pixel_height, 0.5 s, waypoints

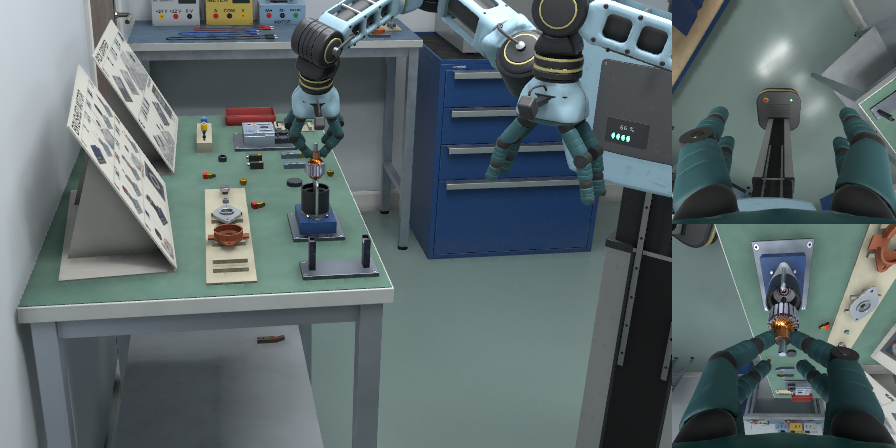R -32 496 1517, -3 93 37, -99 2 -11, 11, tips 19 -15 130, 19 13 131, -19 22 131, -19 -23 131. L 278 384 1049, 0 100 0, -80 0 60, 112, tips 19 66 131, 19 -66 131, -19 -66 131, -19 66 131. Base. Camera 657, 1 40 92, 100 -2 0

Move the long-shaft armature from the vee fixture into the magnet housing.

R313157135501500500489t500510497i499483493m500500500r500500500 L544178272 B500500500
